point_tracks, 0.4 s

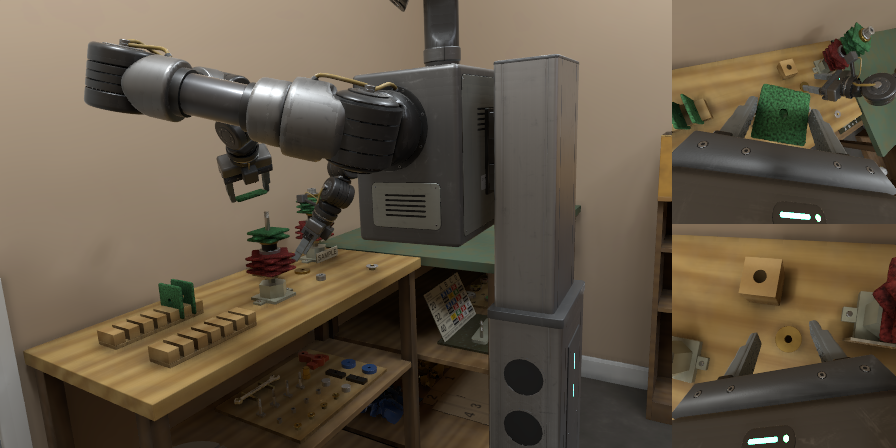R -101 83 1500, -50 81 30, 24 -20 95, 68. L -203 -77 1223, -4 58 82, 91 -32 27, 72. Base. Camera 418, -6 -98 -19
0: (320.6, 217.9, 1.464)
1: (295.0, 255.9, 1.458)
2: (304.5, 248.1, 1.542)
10: (242.8, 155.1, 1.125)
11: (266.6, 184.3, 1.236)
12: (229.3, 196.1, 1.211)
base: (0.000, 0.000, 0.000)

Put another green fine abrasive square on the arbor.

0: (320.7, 217.9, 1.464)
1: (295.0, 255.9, 1.458)
2: (304.5, 248.1, 1.542)
10: (262.2, 166.0, 1.154)
11: (282.3, 197.2, 1.260)
12: (244.2, 200.7, 1.244)
